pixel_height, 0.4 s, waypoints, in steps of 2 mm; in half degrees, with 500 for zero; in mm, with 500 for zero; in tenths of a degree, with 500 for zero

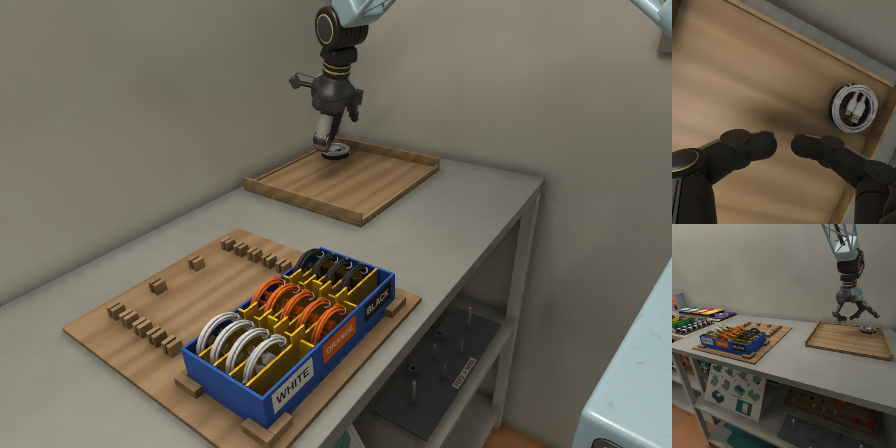R -40 390 1096, -16 96 24, 31 -18 94, 12, tips 0 -19 158, 30 125 157, 0 17 160, -30 124 157. Base. Camera 1339, -3 49 87, 100 5 0

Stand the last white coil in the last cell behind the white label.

R327139462500527505499t500500500i500500500m500500500r500500500 B500500500
